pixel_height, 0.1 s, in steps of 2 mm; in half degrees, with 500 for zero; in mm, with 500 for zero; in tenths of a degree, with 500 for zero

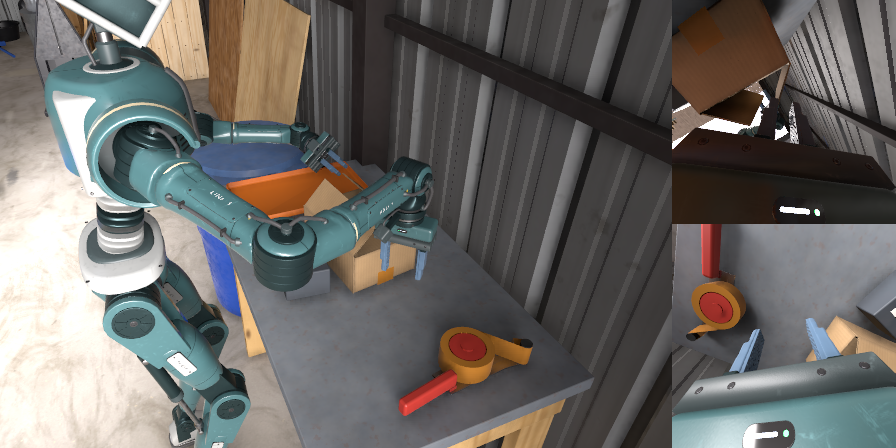R 128 641 783, 0 100 0, -91 0 41, 60. L 6 672 1269, 59 14 -80, 66 -65 38, 18. Base. Camera 1609, 0 56 83, 100 1 0

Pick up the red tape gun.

R414289481500517500500 L339167468
